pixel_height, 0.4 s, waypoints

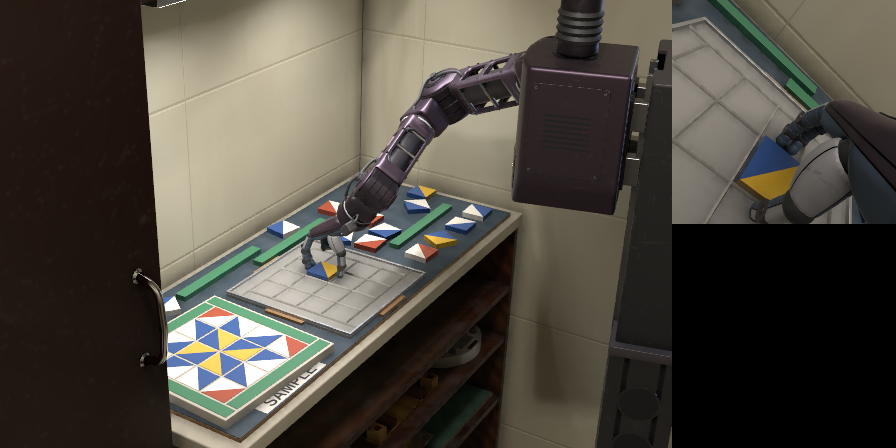R -14 903 1711, -1 100 0, -84 -1 54, 53, tips 13 6 105, 20 72 106, 5 72 105, -8 36 48, -18 34 44. Base. Camera 933, 0 43 90, 100 -1 0

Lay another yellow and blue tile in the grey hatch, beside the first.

R327253053500505500502t500499500i500502500m500500500r499500505l501499505 B500500500
